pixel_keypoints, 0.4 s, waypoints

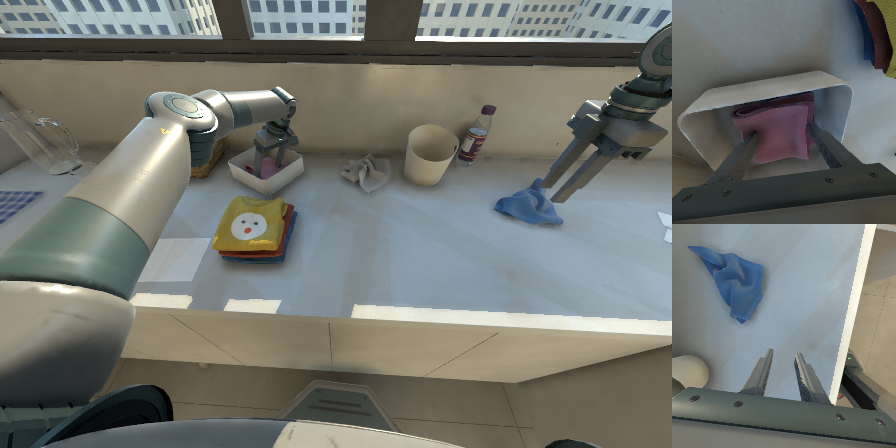R 490 -76 504, 0 67 74, -10 74 -67, 40. L -258 -211 851, -38 54 75, -56 51 -65, 93. Base. Head 6 48. Camera 526, 0 -67 -74

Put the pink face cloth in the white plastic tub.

R761372500708436500723461501 L437370489420418491442402491 B501500500
